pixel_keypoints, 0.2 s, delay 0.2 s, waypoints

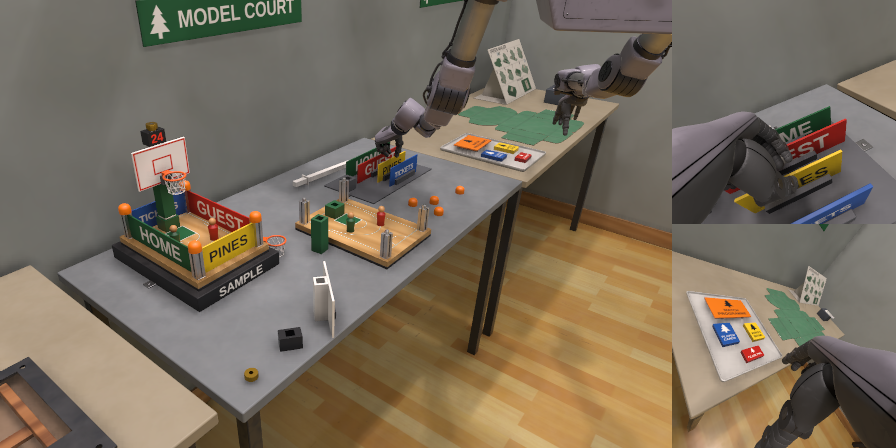R 786 -339 1793, -1 87 49, 15 -48 86, 96, tips 15 -12 123, 26 105 124, 5 106 125, -16 106 122, -40 102 103. L 197 -249 1803, 19 71 67, 78 30 -55, 18, tips 15 -30 124, 22 -64 125, 5 -64 125, -11 -40 66, -27 -38 60. Base. Camera 753, 1 -87 -49

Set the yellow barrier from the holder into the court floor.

R731303500 L550361509557405509551402506t500498500i500502500m500503500r500501500l500500499 B500500500
